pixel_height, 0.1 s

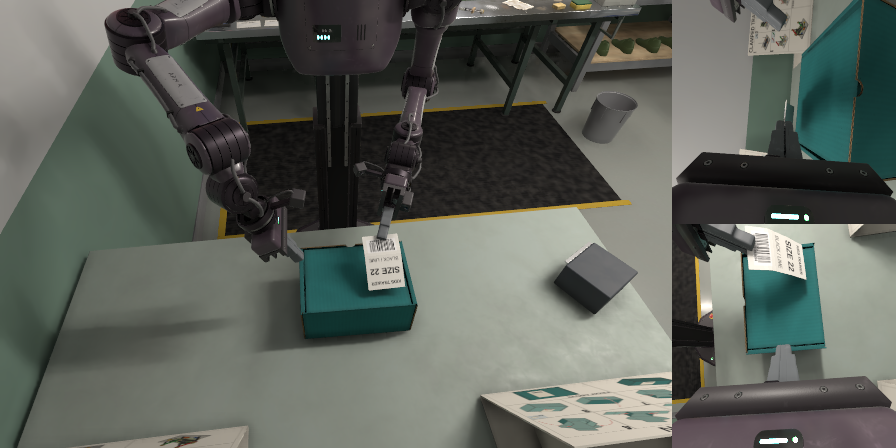R -83 639 480, 43 90 4, 8 0 -100, 0. L 93 653 541, -27 24 -93, -2 97 26, 0. Base. Camera 839, -1 75 66, 100 1 0

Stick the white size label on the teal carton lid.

R295254200500500500501 L358239180500503500500 B500500500
